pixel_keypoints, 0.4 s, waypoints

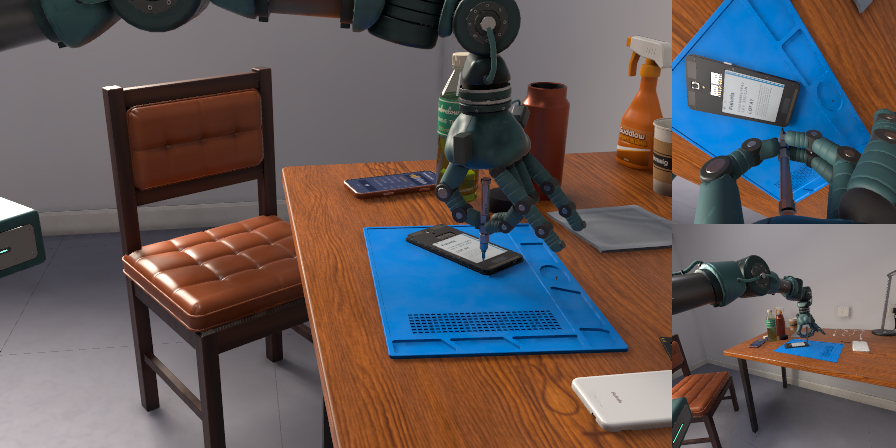R 185 4 916, 8 94 34, 81 14 -57, 5, tips 0 -14 129, 35 100 132, 12 9 130, -12 10 132, -35 100 132. Camera 404, -1 -93 -37

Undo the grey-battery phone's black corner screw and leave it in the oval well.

R645362499638504494653501511t500503498i500500500m500500500r500496498l500500500
